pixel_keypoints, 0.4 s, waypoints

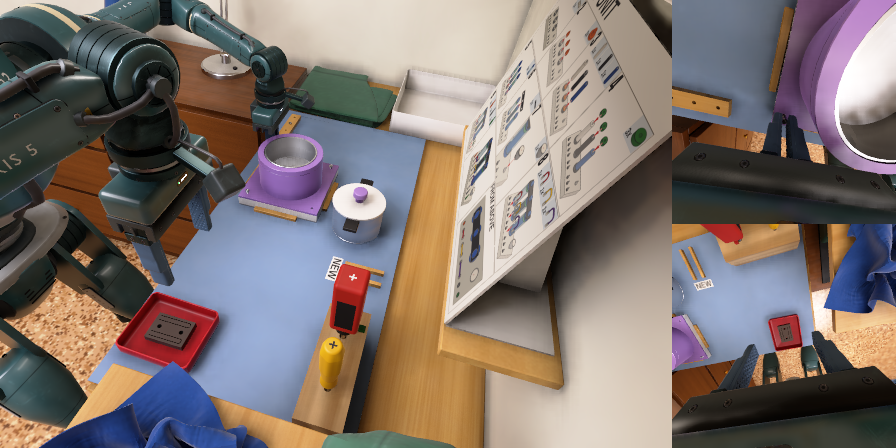R -175 25 465, -6 70 72, -27 68 -68, 76. L -156 -191 998, -8 69 72, -26 68 -68, 8. Base. Camera 654, 7 -70 -71

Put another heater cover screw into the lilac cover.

R321407499368490500324579500 L434323506435391508438384503 B500499500
